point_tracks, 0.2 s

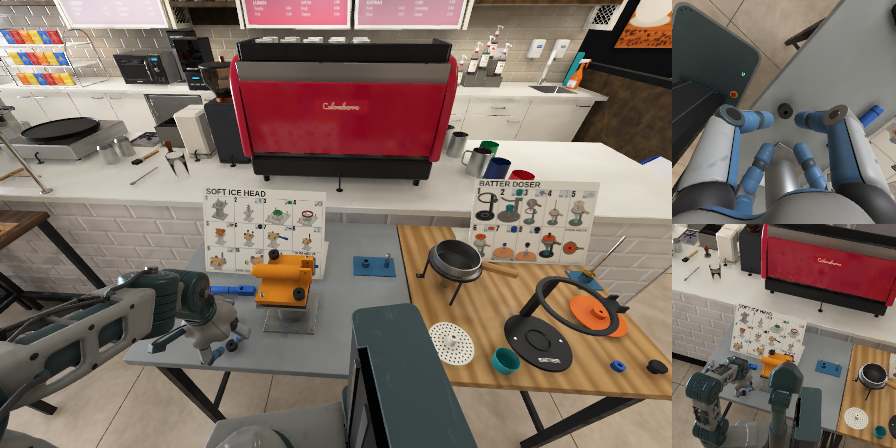R -277 278 645, -5 63 78, 10 -77 63, 45, tips 0 -32 157, 32 0 157, 0 32 158, -32 0 157. Base. Head -98 39. Camera 723, 0 -77 -64
0: (207.2, 318.0, 0.552)
1: (218.3, 348.9, 0.624)
2: (228.2, 321.4, 0.665)
3: (0.000, -0.032, 0.157)
4: (0.032, 0.000, 0.157)
5: (0.000, 0.032, 0.158)
6: (-0.032, 0.000, 0.157)
base: (0.000, 0.000, 0.000)
head: (-1.704, 0.689)

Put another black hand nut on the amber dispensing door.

0: (207.2, 318.9, 0.557)
1: (218.4, 349.2, 0.630)
2: (227.4, 322.0, 0.671)
